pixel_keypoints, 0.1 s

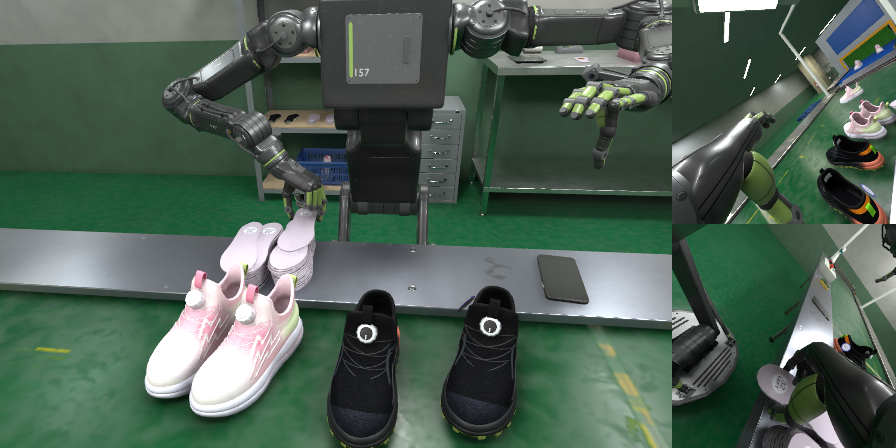R -70 -19 1028, 1 93 37, 99 5 -14, 31, tips 15 15 124, 15 78 125, 6 44 74, -10 40 65, -22 40 59. L 360 -111 660, -48 88 2, 64 33 69, 96, tips 15 36 106, 21 -130 107, 4 -130 108, -13 -131 104, -31 -124 84. Camera 513, -3 -89 -46

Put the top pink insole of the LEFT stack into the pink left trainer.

R467410500460485499479487500t500503500i500498500r500500500l500500500 L782278500t500500500i500500500m500500500r500500500l500499499
